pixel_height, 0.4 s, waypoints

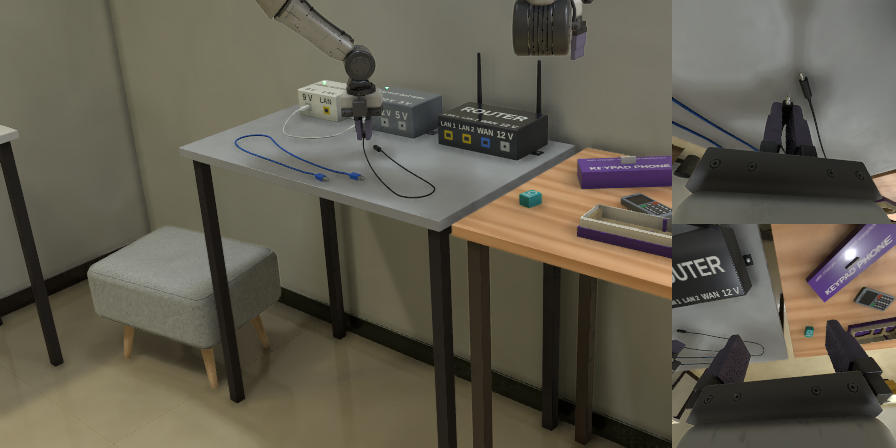R 419 473 1879, 0 100 0, 73 0 -68, 94. L 11 688 2078, 0 100 0, 99 0 -17, 10. Base. Camera 741, -3 40 91, 100 8 0

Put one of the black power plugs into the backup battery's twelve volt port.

R554049268 L369123048500544500491 B500500500
